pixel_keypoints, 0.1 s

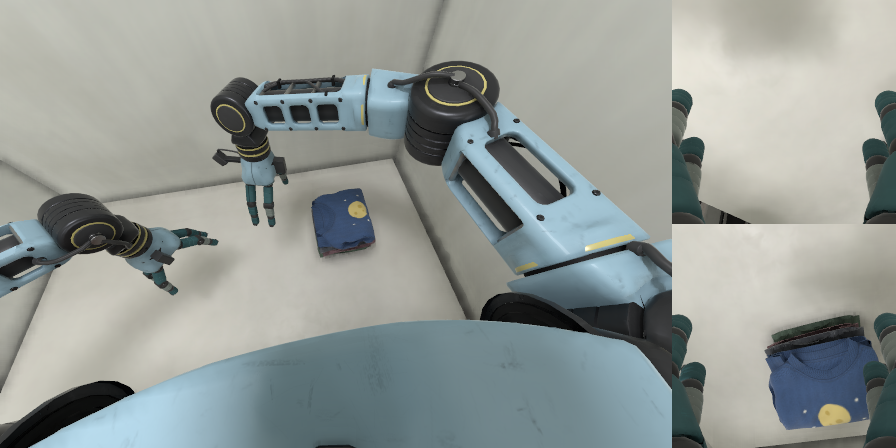R -156 -61 541, -1 57 82, 10 -82 57, 112, tips 19 -67 131, 19 65 131, -19 66 131, -19 -66 132. L -343 86 520, 7 40 92, 52 -80 30, 112, tips 19 66 131, 19 -66 131, -19 -66 131, -19 66 131. Base. Camera 1480, 0 -50 -87

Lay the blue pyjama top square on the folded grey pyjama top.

R422401502i500501500m500501500r500499500 L308530499t500500500r500500500 B500500500
